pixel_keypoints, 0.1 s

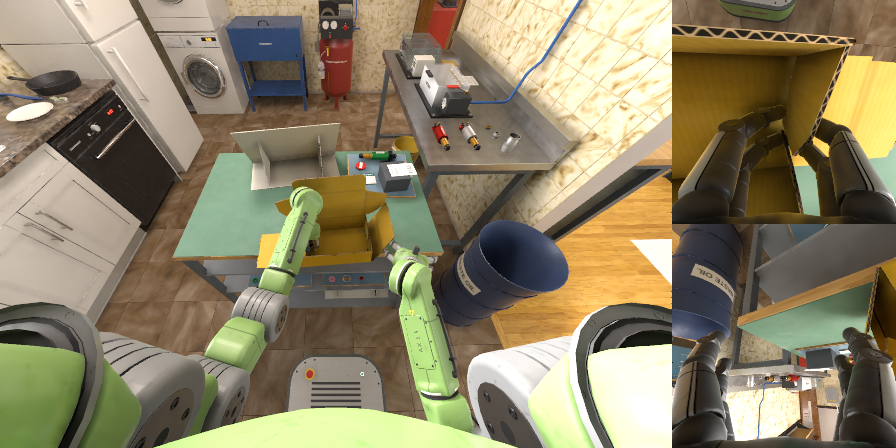R 240 98 726, 31 -9 95, -90 -36 26, 126, tips 18 -74 147, 18 74 146, -18 71 148, -18 -74 147. L -112 84 840, -11 58 81, -99 -1 -13, 0, tips 18 9 147, 18 -5 145, -18 -6 145, -18 8 146. Base. Head 0 54. Camera 1558, 0 -58 -81

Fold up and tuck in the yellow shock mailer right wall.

R573546489592548498547526491i500500500m500504498r500499500 L469508511466535508474535510t501487494i500514494m500514493r500483492
